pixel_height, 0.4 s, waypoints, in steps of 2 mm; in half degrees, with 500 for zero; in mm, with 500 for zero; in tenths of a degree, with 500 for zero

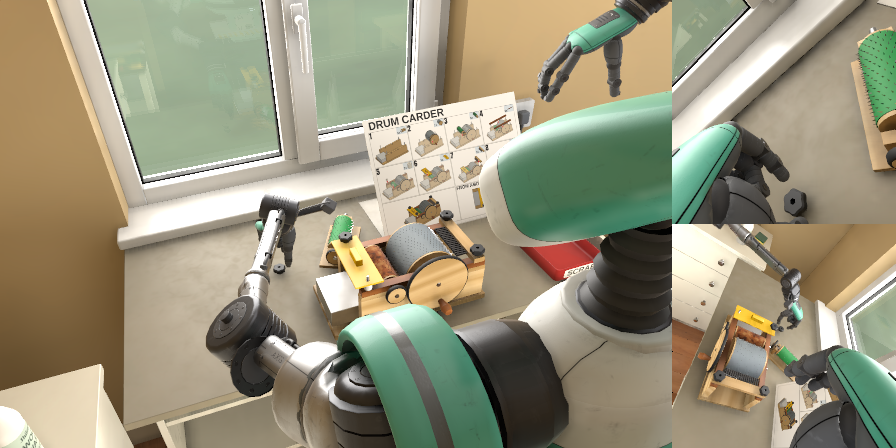R 412 374 868, -1 100 -1, -100 -1 -4, 96, tips 15 -12 123, 21 106 124, 4 106 125, -13 107 122, -28 104 102. L -153 745 904, -2 100 -1, 27 0 -96, 21, tips 15 -21 125, 15 -72 125, 6 -43 74, -10 -40 66, -21 -39 60. Base. Camera 1655, -3 59 80, 100 5 0

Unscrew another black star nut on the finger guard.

R581091640 L331226506500521499501t499500500i500500500m500500500r500500500l500500500 B500500500
